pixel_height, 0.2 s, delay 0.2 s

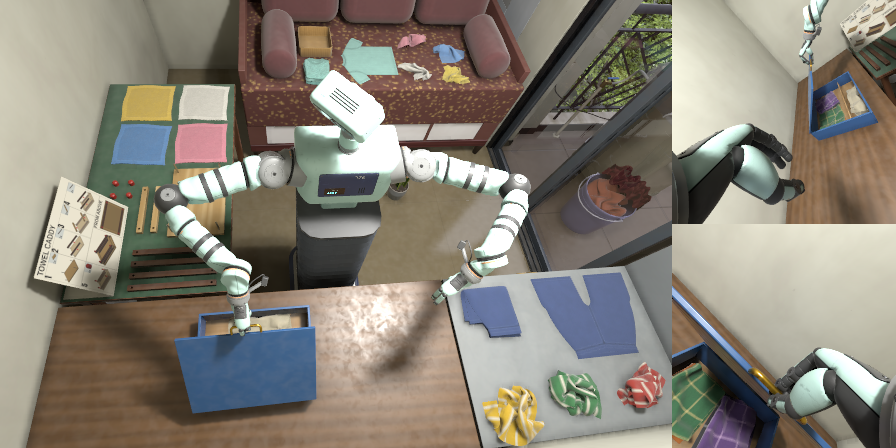R -166 1186 234, 1 99 -13, 9 -13 -99, 0, tips 14 31 105, 19 41 105, 4 40 105. L 417 1069 321, -6 100 -5, 76 8 64, 25, tips 12 -20 105, 18 -58 105, 3 -58 105. Base. Camera 1580, 8 89 45, 100 -9 0

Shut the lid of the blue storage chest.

R247322379502500500500t503516494i498489496m500498499 L439293511500500500501t500500500i500499500m500500501 B500500500
